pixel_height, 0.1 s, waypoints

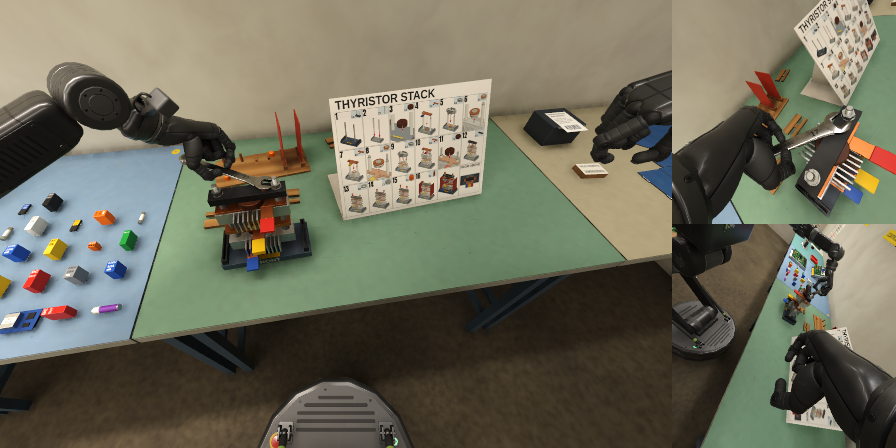R 402 246 303, 0 100 0, -100 0 0, 17, tips 17 25 107, 17 69 108, 6 44 75, -10 40 66, -21 39 59. L -226 358 412, 24 96 -14, -36 -5 -93, 5, tips 18 -33 106, 18 -60 109, 7 -45 63, -10 -43 56, -22 -42 51. Base. Head 0 48. Camera 563, 0 79 62, 100 0 0

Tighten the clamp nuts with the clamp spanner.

R615162317500500500501t501499500i500500499m500500500r500500499l500500500 L225172204500500500495t500499499i501505498m500500501r500500500l501501501 B500500500 E501500
